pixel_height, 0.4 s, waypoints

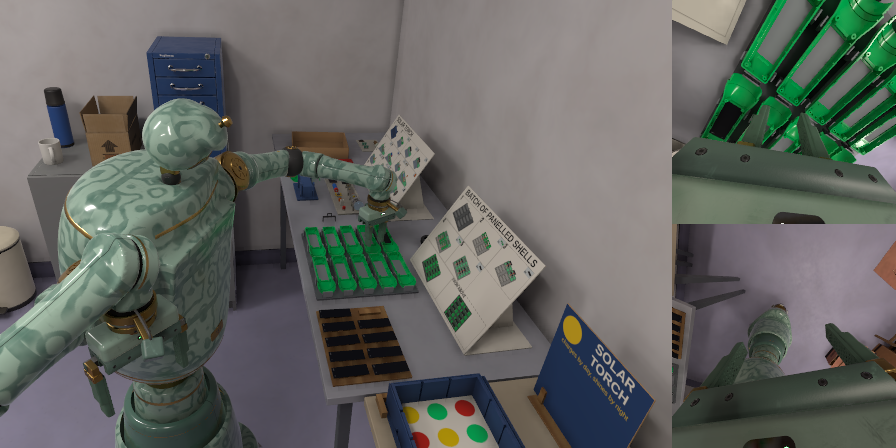R -246 578 502, 1 100 0, -64 1 -77, 110. L 167 816 1299, 1 100 1, -82 1 -58, 40. Base. Camera 895, 3 51 86, 100 -6 0

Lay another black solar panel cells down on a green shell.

R145380317500499500500 L360258079499451500500 B500500500
